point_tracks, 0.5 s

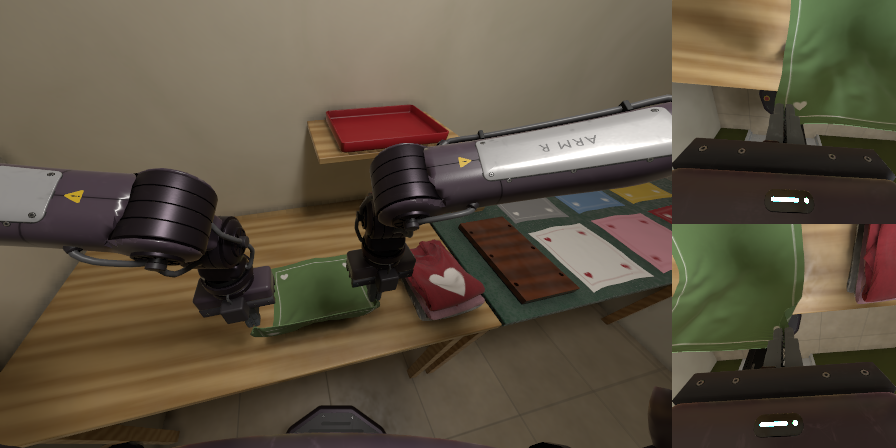R 79 144 461, 1 76 65, 98 -14 15, 2. L -158 180 425, 1 75 66, 98 -15 15, 1. Base. Head 0 45. Camera 642, 0 -70 -71
0: (380.2, 254.1, 0.382)
1: (368.2, 293.9, 0.459)
2: (378.3, 291.9, 0.462)
10: (232.2, 281.0, 0.346)
11: (257.8, 316.7, 0.427)
12: (246.1, 319.1, 0.424)
base: (0.000, 0.000, 0.000)
head: (0.001, 0.787)

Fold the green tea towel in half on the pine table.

0: (376.0, 252.8, 0.414)
1: (366.6, 291.3, 0.489)
2: (375.3, 289.5, 0.492)
10: (240.5, 276.8, 0.379)
11: (262.3, 312.2, 0.457)
12: (252.2, 314.3, 0.454)
